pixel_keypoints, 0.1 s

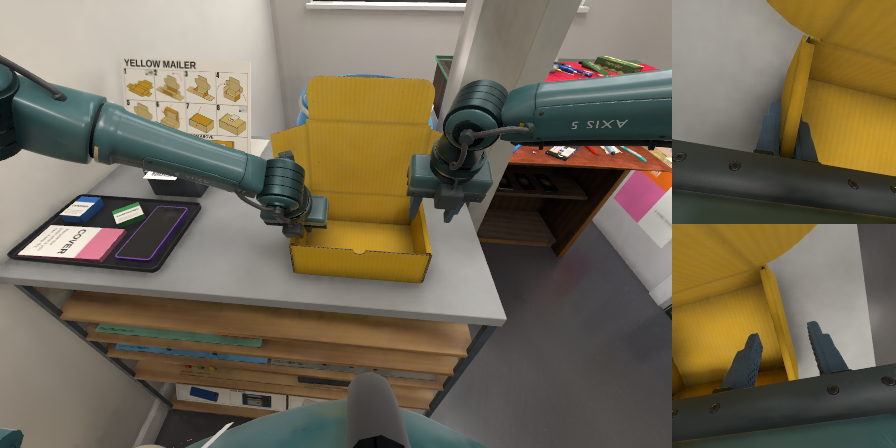R 167 -19 523, 2 51 86, 99 10 -8, 50. L -66 4 612, 5 28 96, 100 6 -7, 9. Base. Head 6 43. Camera 1299, 0 -73 -68

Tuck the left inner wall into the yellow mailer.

R618408499570474497617489490 L435480493455508494444508493 B500500500 E500500
